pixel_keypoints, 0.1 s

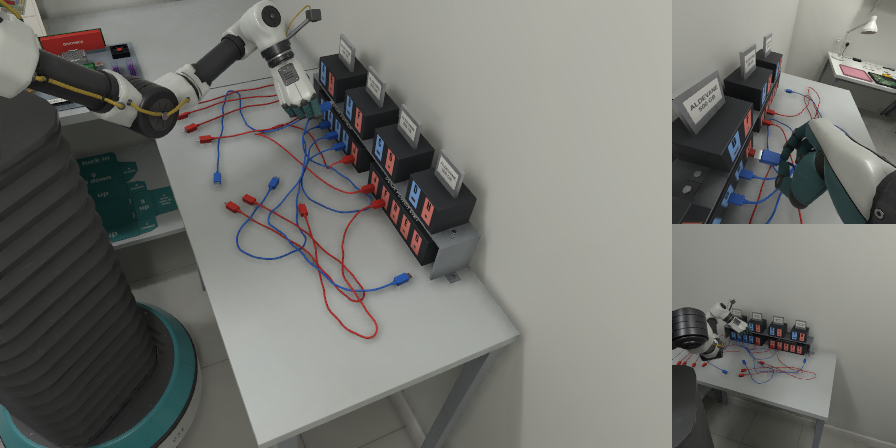R -42 -241 1137, 33 52 79, 29 74 -61, 0, tips 16 37 106, 20 52 109, 6 45 63, -11 43 56, -22 42 51. Base. Camera 825, 6 -66 -75

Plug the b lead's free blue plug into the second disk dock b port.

R469285519487339518491349515t502506497i501494496m500500500r500500500l500500500 B500500500
